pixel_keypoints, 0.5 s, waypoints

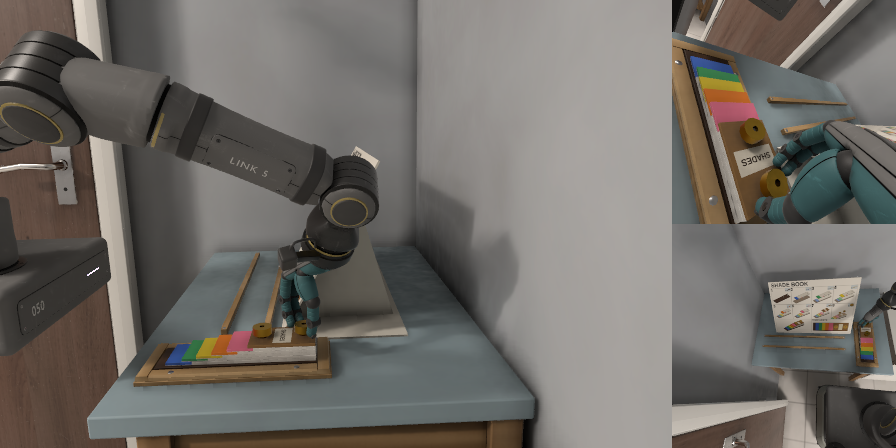R -44 134 674, 4 98 20, -52 -15 84, 32, tips 13 17 104, 20 62 105, 5 62 106. Base. Camera 1101, -3 -98 -20

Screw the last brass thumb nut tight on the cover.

R463518502481655505452640497t501499500i500500500m500500500 B500500500
